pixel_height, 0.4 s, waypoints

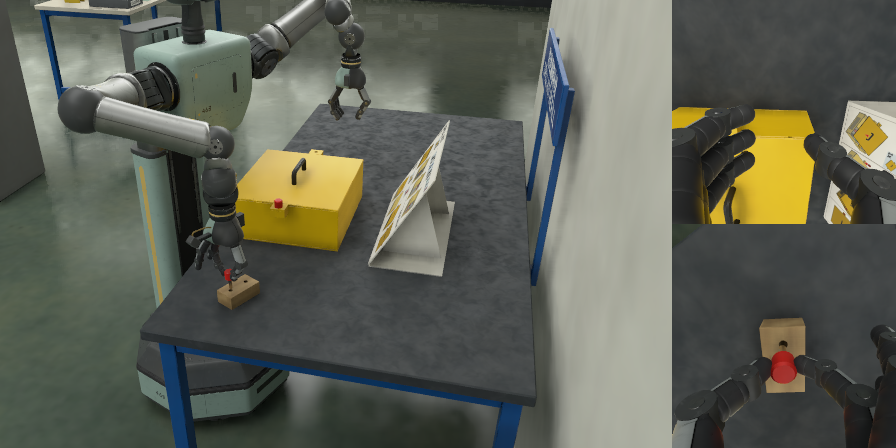R -242 825 1230, 1 100 -1, -78 1 62, 16, tips 0 -18 144, 23 78 145, 0 15 146, -23 87 141. L 49 668 1868, 0 100 -1, 96 0 -28, 41, tips 0 26 145, 23 -33 146, 0 -32 147, -23 -33 147. Base. Camera 912, 0 49 87, 100 -1 0

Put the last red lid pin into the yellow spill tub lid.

R242210188506547501485t500513495i500500500m500482492r500500500 L349113243500500500501t500500500i500500500m500500500r500500500 B500500500
